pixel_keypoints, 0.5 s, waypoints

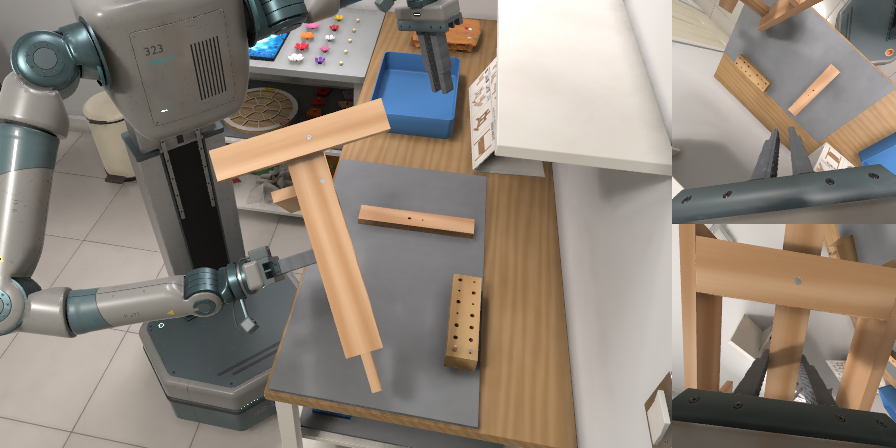R 6 44 1039, 95 -31 -2, 4 5 100, 50. L 212 -277 1151, 29 81 51, -58 -28 77, 17. Base. Camera 1818, -1 -71 -71

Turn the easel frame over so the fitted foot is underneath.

R446531524506505528502481509 L571209400595305383609299378 B500500500
